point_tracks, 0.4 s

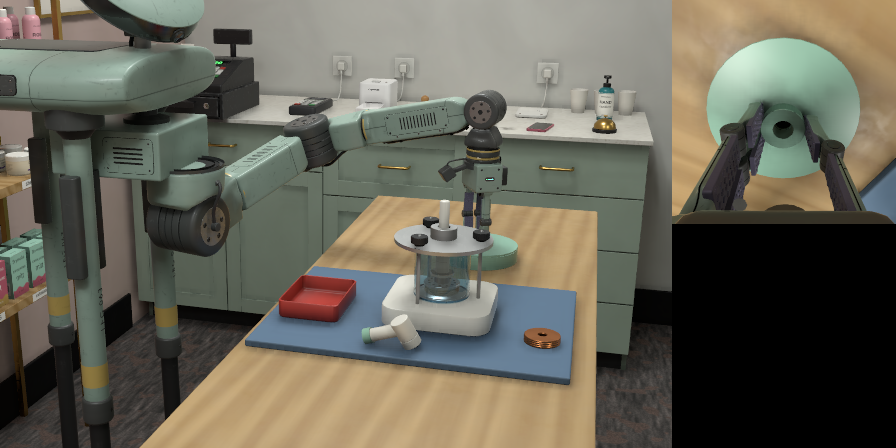R 280 20 1778, -1 96 28, 21 28 -94, 39. Base. Camera 564, 0 -96 -28
0: (480.8, 173.4, 1.744)
1: (472.3, 228.6, 1.806)
2: (483.0, 237.4, 1.750)
base: (0.000, 0.000, 0.000)

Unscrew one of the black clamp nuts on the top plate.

0: (480.8, 173.3, 1.744)
1: (471.0, 227.6, 1.812)
2: (484.3, 238.5, 1.743)
